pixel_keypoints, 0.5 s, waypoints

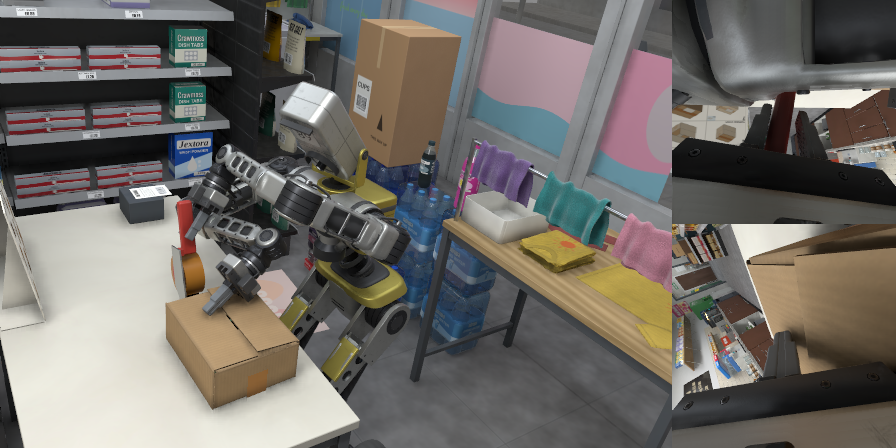R -285 191 1383, -63 69 -35, 33 65 68, 0. L -359 21 1482, -49 86 -11, 57 23 -79, 32. Base. Camera 956, 12 -88 -46

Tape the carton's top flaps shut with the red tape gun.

R409571501370624501375631501 L377453501353517510350515493 B500500500
